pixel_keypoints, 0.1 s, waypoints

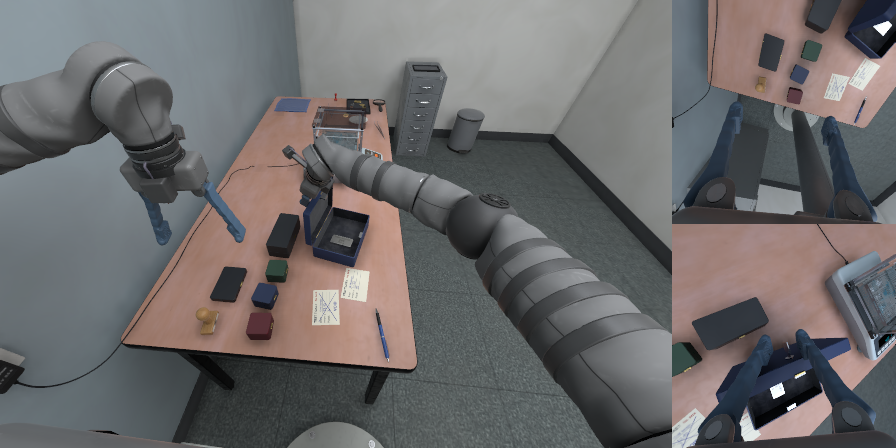R -82 -88 804, -23 22 95, 45 -84 30, 38. L -249 19 485, 0 70 72, 100 -3 3, 124. Camera 688, 0 -70 -72

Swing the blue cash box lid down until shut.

R493430483483470480491448485 L337436500405512500327516500
